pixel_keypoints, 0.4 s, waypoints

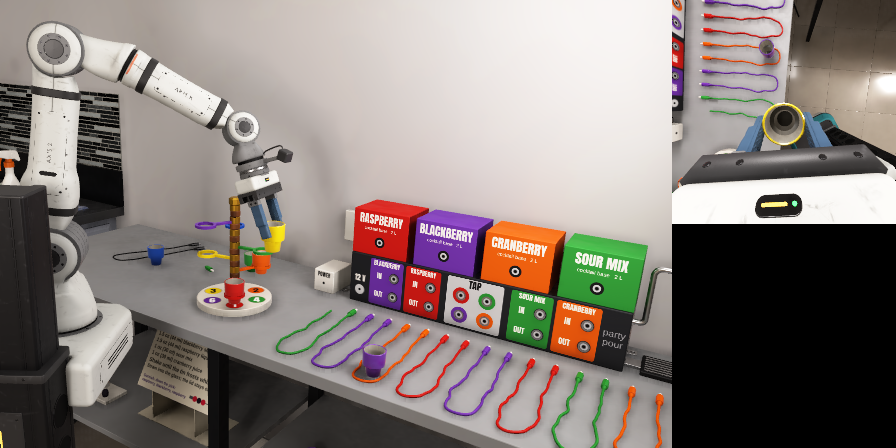R -138 12 1255, 28 95 13, -36 23 -91, 53. Base. Camera 1518, 5 -97 -26

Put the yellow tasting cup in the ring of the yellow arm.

R367378543390451540377459549 B500500500
